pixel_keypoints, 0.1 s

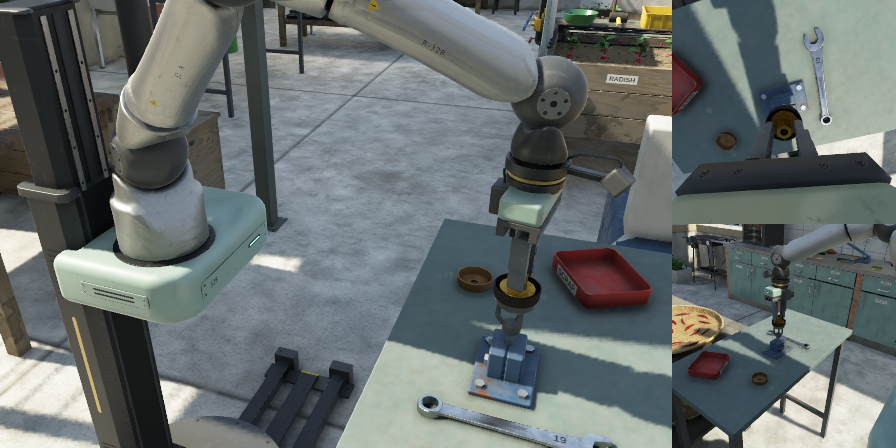R 227 59 744, 2 88 48, -51 42 -75, 29. Camera 576, -2 -88 -48

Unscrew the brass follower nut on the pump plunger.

R696437499696561490668578509
